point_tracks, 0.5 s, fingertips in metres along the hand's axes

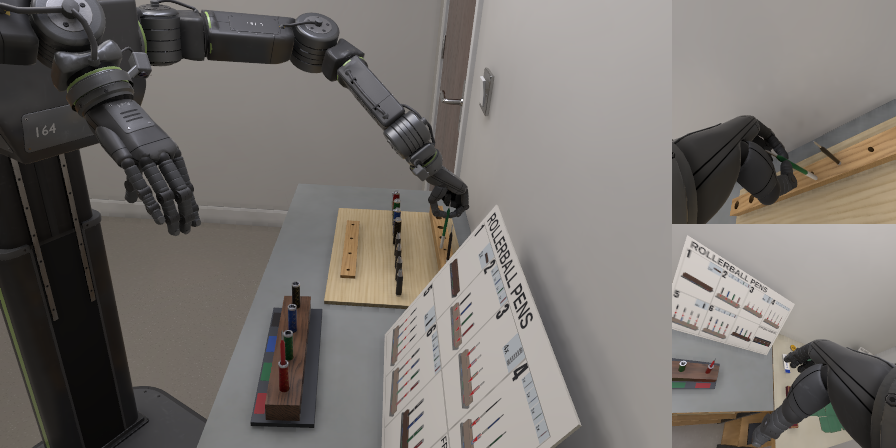R -193 -19 603, -2 89 46, 81 29 -51, 81, tips 13 -10 103, 18 89 104, 3 90 105, -11 90 102, -24 88 86. L 228 -12 1125, -2 89 46, -99 6 -16, 0, tips 14 -30 90, 16 -45 91, 6 -38 53, -9 -35 48, -18 -34 44. Base. Camera 616, 2 -89 -46
0: (143.7, 96.9, 0.547)
1: (130.1, 193.7, 0.628)
2: (190.0, 218.8, 0.577)
3 thumb: (0.013, -0.010, 0.103)
4 index: (0.018, 0.089, 0.104)
5 middle: (0.003, 0.090, 0.105)
6 ring: (-0.011, 0.090, 0.102)
7 little: (-0.024, 0.088, 0.086)
10: (453.8, 162.1, 1.069)
11: (442.1, 217.5, 1.123)
12: (451.4, 216.9, 1.126)
13 thumb: (0.014, -0.030, 0.090)
14 index: (0.016, -0.045, 0.091)
15 middle: (0.006, -0.038, 0.053)
16 ring: (-0.009, -0.035, 0.048)
17 little: (-0.018, -0.034, 0.044)
base: (0.000, 0.000, 0.000)

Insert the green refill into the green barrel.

0: (143.5, 97.1, 0.547)
1: (130.1, 193.9, 0.628)
2: (190.0, 218.9, 0.577)
10: (428.2, 161.5, 0.987)
11: (416.3, 220.7, 1.043)
12: (426.9, 221.1, 1.043)
13 thumb: (0.016, -0.035, 0.087)
14 index: (0.017, -0.039, 0.088)
16 ring: (-0.008, -0.034, 0.048)
17 little: (-0.018, -0.034, 0.043)
